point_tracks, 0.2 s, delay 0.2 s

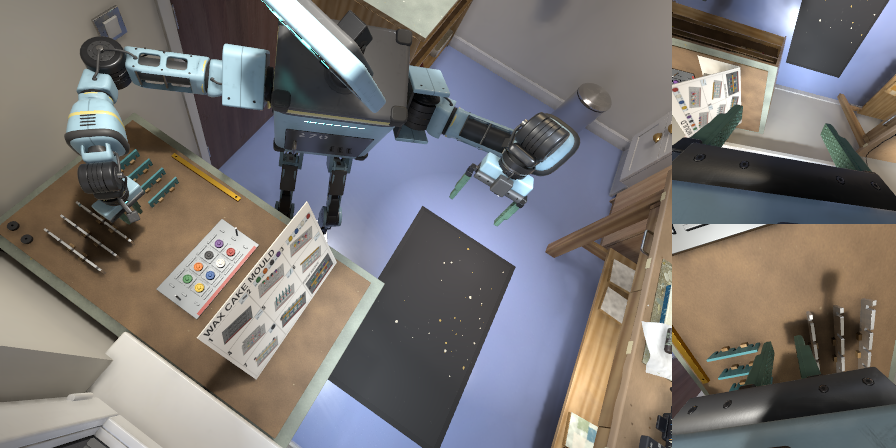R -573 -26 1016, -16 39 91, -54 73 -41, 30. L 331 -41 851, -33 62 71, 84 53 -7, 110. Base. Camera 1974, 18 -39 -90
0: (114.8, 194.2, 0.907)
1: (138.1, 207.4, 1.026)
2: (124.4, 220.2, 1.005)
10: (509.9, 168.7, 0.766)
11: (499.6, 220.4, 0.846)
12: (451.6, 191.2, 0.856)
base: (0.000, 0.000, 0.000)

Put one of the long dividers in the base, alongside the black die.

0: (80.4, 195.9, 0.914)
1: (107.4, 208.9, 1.033)
2: (93.2, 221.6, 1.013)
10: (509.9, 168.7, 0.766)
11: (499.6, 220.4, 0.846)
12: (451.5, 191.2, 0.856)
